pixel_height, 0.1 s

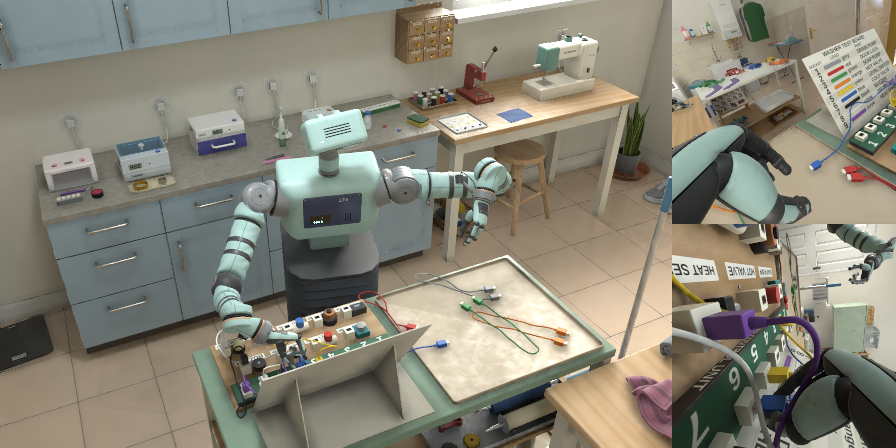R -127 1250 1242, 39 78 -49, 89 -17 43, 3, tips 11 30 103, 15 53 106, 6 38 53. L 336 1075 1551, -49 86 -8, -16 0 99, 16, tips 12 -20 105, 13 -59 105, 5 -37 62. Base. Camera 1320, -1 55 84, 100 2 0

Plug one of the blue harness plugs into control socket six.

R297365064501499499497t506530484i505467482m500500500 L462237245t500500500i499500500m500501500 B500500500
